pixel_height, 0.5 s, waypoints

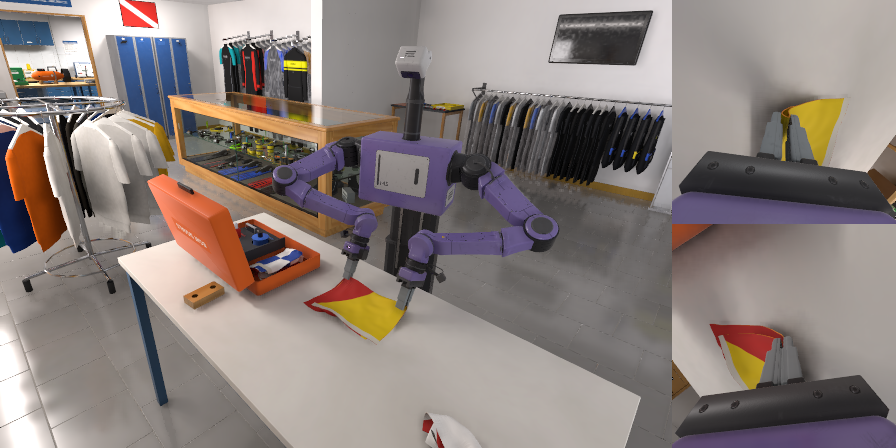R 59 734 1172, -27 92 -27, 66 38 65, 3. L 229 733 1000, -28 92 -27, -65 -39 -65, 12. Base. Camera 776, 1 41 91, 100 -2 0

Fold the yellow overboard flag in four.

R350276028504500496501 L404306027504500496495 B500500500
